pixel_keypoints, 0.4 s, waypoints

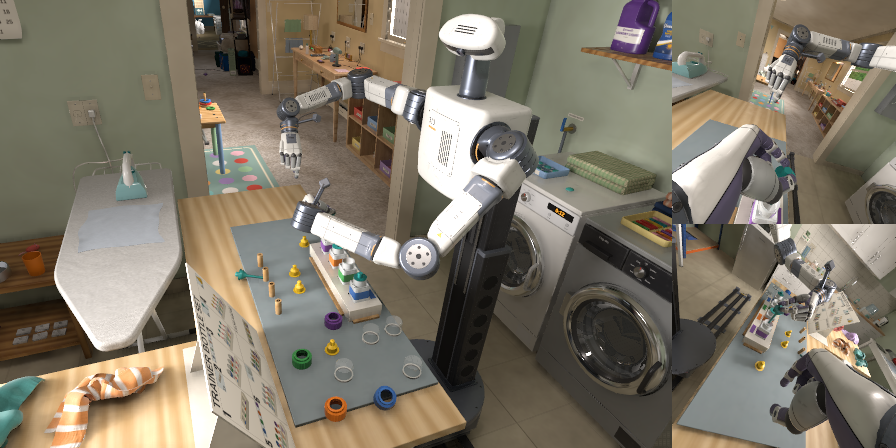R -144 -186 1583, -3 86 51, 17 50 -85, 16, tips 15 25 124, 15 69 126, 7 44 74, -10 40 66, -21 39 59. L -23 -48 1396, 61 16 78, 65 47 -60, 4, tips 15 -34 124, 16 -60 126, 6 -45 65, -10 -42 58, -21 -41 52. Base. Camera 866, 4 -86 -50

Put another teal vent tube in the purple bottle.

R459373500459419497460423503t500500500i500500500m500500500r500500500l500500500 L468478510493490513490486508t500494498i501506498m500500500r500500500l500499499 B500500500
